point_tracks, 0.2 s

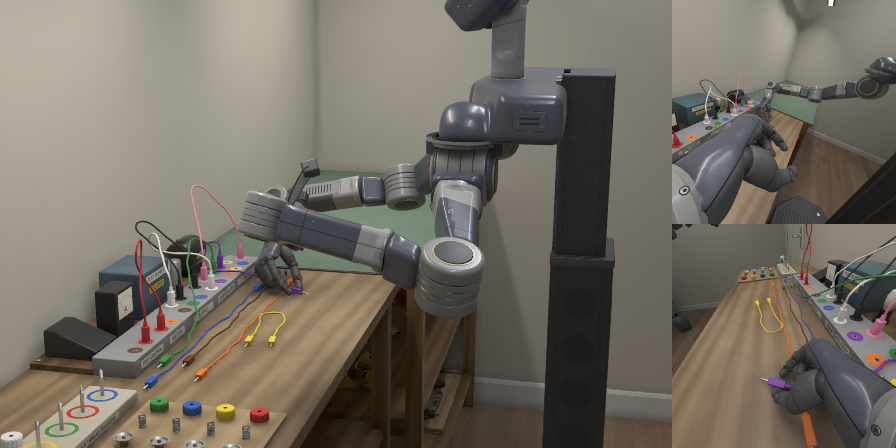R -96 141 2241, 50 84 -21, -63 19 -75, 9, tips 16 30 124, 15 63 125, 6 43 75, -10 40 66, -22 39 59. L -8 25 1750, 70 44 57, 44 37 -82, 14, tips 15 -26 124, 15 -67 125, 7 -44 74, -10 -40 66, -21 -39 59. Base. Camera 681, 0 -97 -24
0: (265.0, 241.0, 2.266)
1: (295.9, 285.1, 2.251)
2: (287.3, 288.2, 2.230)
3: (0.016, 0.030, 0.124)
4: (0.015, 0.063, 0.125)
5: (0.006, 0.043, 0.075)
6: (-0.010, 0.040, 0.066)
7: (-0.022, 0.039, 0.059)
10: (279.7, 206.4, 1.682)
11: (334.5, 241.4, 1.736)
12: (326.0, 233.8, 1.764)
13: (0.015, -0.026, 0.124)
14: (0.015, -0.067, 0.125)
15: (0.007, -0.044, 0.074)
16: (-0.010, -0.040, 0.066)
17: (-0.021, -0.039, 0.059)
base: (0.000, 0.000, 0.000)

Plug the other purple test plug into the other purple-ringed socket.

0: (265.1, 241.9, 2.266)
1: (296.1, 286.0, 2.252)
2: (287.3, 289.2, 2.230)
3: (0.015, 0.031, 0.124)
7: (-0.021, 0.039, 0.059)
10: (279.4, 206.5, 1.682)
11: (334.2, 241.4, 1.736)
12: (325.8, 234.0, 1.764)
13: (0.016, -0.027, 0.124)
15: (0.007, -0.044, 0.073)
